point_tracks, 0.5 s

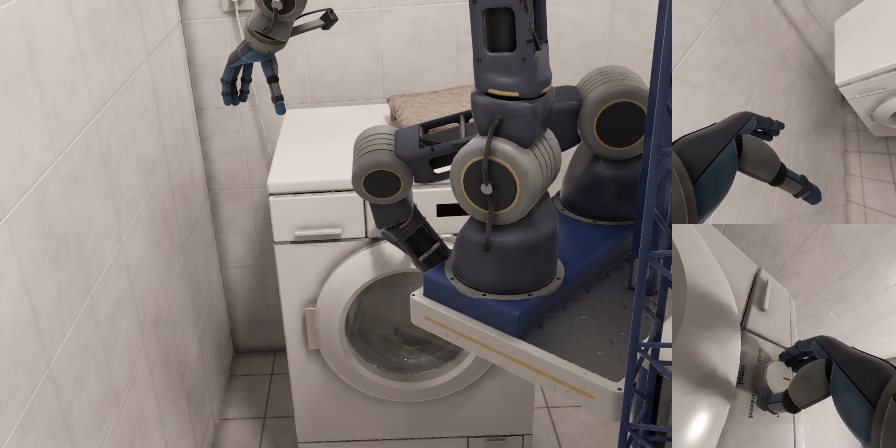R 126 -7 1639, 3 -45 89, -90 -40 -17, 53, tips 13 8 104, 18 72 105, 3 74 105, -10 73 102. L -118 -187 1224, 7 89 45, 68 28 -67, 81, tips 13 10 103, 18 -89 104, 3 -89 105, -11 -90 102. Camera 1500, -7 -89 -45
0: (398.3, 247.5, 1.532)
1: (411.3, 226.5, 1.646)
2: (380.1, 212.5, 1.633)
3: (0.013, 0.008, 0.104)
4: (0.018, 0.072, 0.105)
5: (0.003, 0.074, 0.105)
6: (-0.010, 0.073, 0.102)
10: (249.2, 23.6, 1.170)
11: (279.5, 107.7, 1.190)
12: (239.0, 96.0, 1.258)
13: (0.013, 0.010, 0.103)
14: (0.018, -0.089, 0.104)
15: (0.003, -0.089, 0.105)
16: (-0.011, -0.090, 0.102)

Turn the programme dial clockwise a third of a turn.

0: (398.0, 246.1, 1.537)
1: (408.6, 224.3, 1.649)
2: (382.7, 212.6, 1.639)
3: (0.013, 0.016, 0.104)
4: (0.018, 0.063, 0.105)
5: (0.003, 0.063, 0.105)
6: (-0.010, 0.064, 0.102)
10: (249.3, 23.8, 1.170)
11: (279.5, 107.8, 1.190)
12: (239.0, 96.1, 1.258)
